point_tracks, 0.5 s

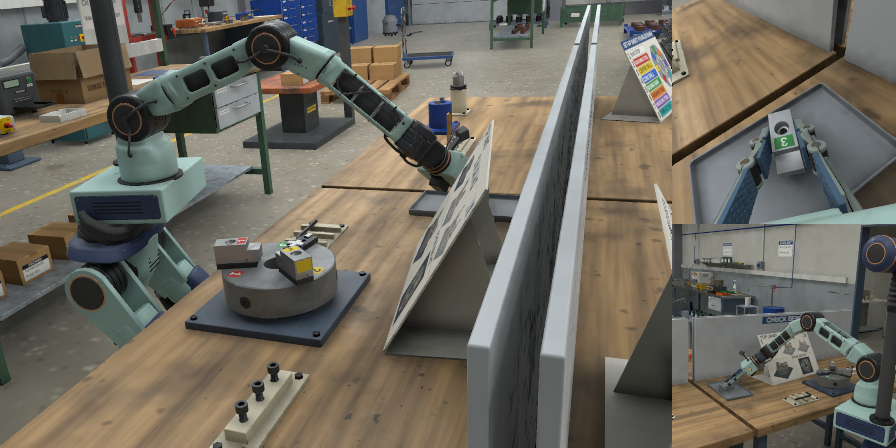R 328 -72 1553, 59 35 73, 71 20 -67, 32. Base. Camera 540, -7 -93 -35
0: (450.2, 171.6, 1.466)
1: (464.3, 190.7, 1.571)
2: (482.8, 194.3, 1.536)
base: (0.000, 0.000, 0.000)

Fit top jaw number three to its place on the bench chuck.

0: (435.0, 156.0, 1.411)
1: (455.4, 177.7, 1.507)
2: (462.8, 179.0, 1.494)
